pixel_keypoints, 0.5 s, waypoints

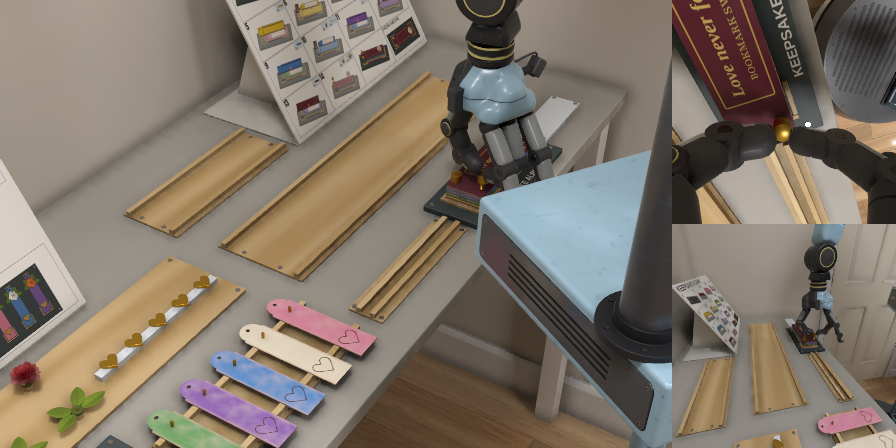R 205 -69 1414, 3 82 57, 57 45 -68, 8, tips 0 -18 158, 30 97 175, 0 14 160, -30 97 175. Camera 853, -1 -80 -60

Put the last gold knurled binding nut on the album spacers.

R650316503640427501649435505t500504498i500500500m500494497r500500500
